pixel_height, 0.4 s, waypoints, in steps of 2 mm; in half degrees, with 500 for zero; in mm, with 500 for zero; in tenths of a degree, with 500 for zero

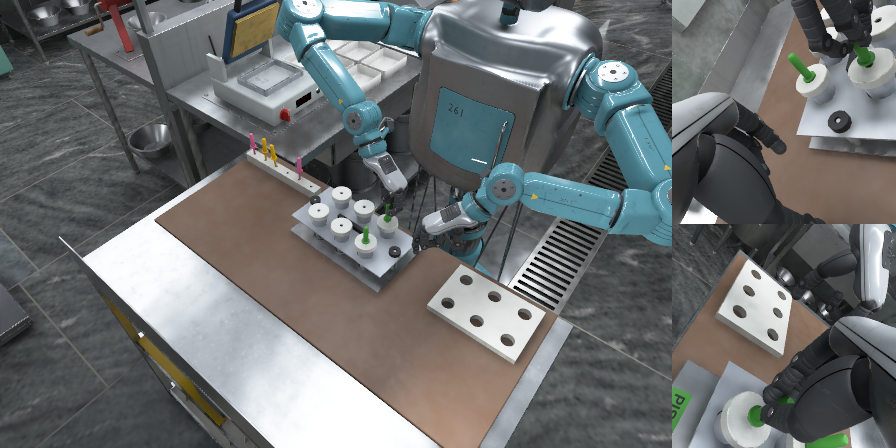R 112 785 787, -2 100 -5, 57 -3 -82, 2, tips 15 38 124, 21 51 125, 4 58 125. L 202 787 657, 0 100 0, 100 0 8, 46, tips 15 -5 125, 15 -88 126, 6 -43 74. Base. Camera 1798, -2 73 68, 100 2 0

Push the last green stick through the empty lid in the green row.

R389207504500500500498t499506498i500498499m500495498 L434248503500500500499t500500500i500500500m500500500 B500500500
